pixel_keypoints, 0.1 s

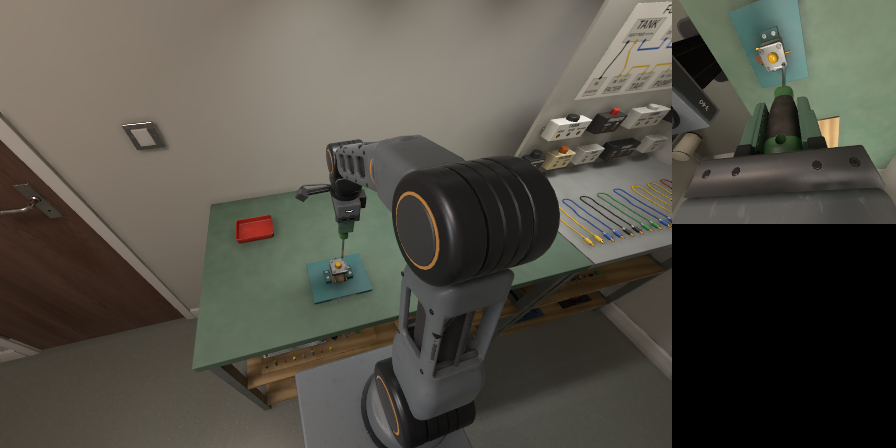R 21 -4 657, 0 68 73, -17 -72 67, 31. Base. Head -15 47. Camera 714, 0 -68 -73

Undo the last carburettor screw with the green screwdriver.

R508441499504505504509488494 B500500500
